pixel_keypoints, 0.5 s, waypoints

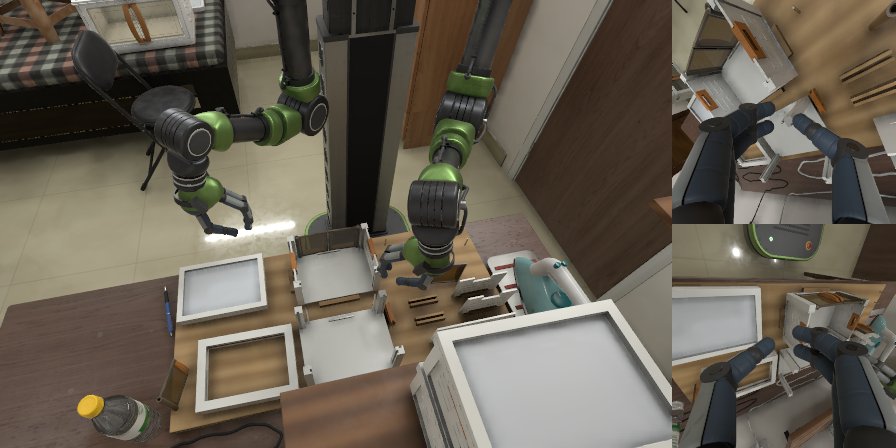R -213 5 797, 49 55 68, 82 -55 -15, 19, tips 0 -19 145, 12 18 146, -12 17 146. L 123 107 764, -39 43 81, 78 63 5, 19, tips 0 18 145, 12 -18 146, -12 -18 146. Base. Camera 842, -1 -60 -80

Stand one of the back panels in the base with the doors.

R362453500395510501411494499i500500500m500500500 L619573493605621484595601507t500498501i500503500m500502500 B500500500
